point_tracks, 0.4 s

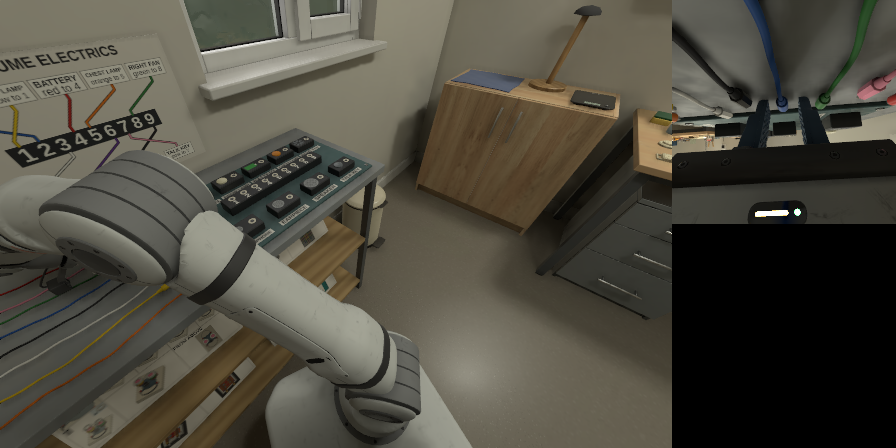R -399 49 554, 51 4 86, -75 -48 47, 30. Base. Camera 1245, 0 -70 -71
0: (86.2, 246.8, 0.451)
1: (164.1, 250.1, 0.542)
2: (155.1, 238.8, 0.566)
base: (0.000, 0.000, 0.000)

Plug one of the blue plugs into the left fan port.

0: (87.9, 247.8, 0.454)
1: (162.2, 247.8, 0.552)
2: (158.6, 243.3, 0.562)
